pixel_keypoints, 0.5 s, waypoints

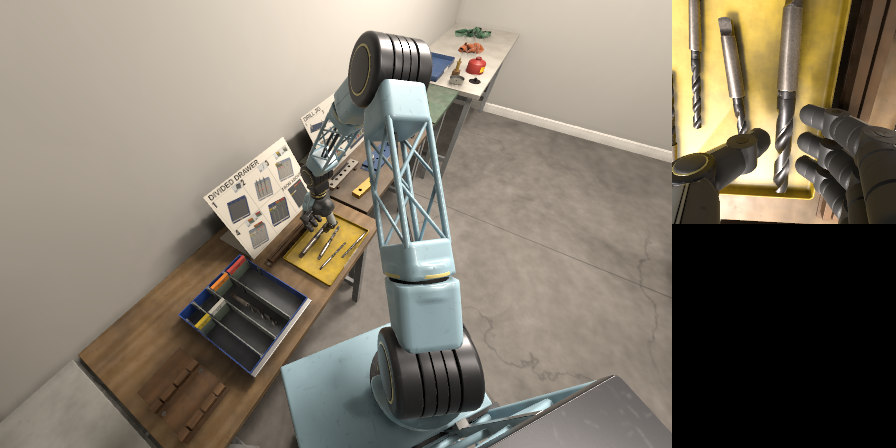R -63 5 1133, 0 63 78, -85 -40 33, 27, tips 0 -26 176, 30 24 178, 0 24 178, -30 24 179. Camera 942, 0 -63 -78

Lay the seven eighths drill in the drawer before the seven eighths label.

R481479526488512523477504526t500500500i500500500m500500500r500500500
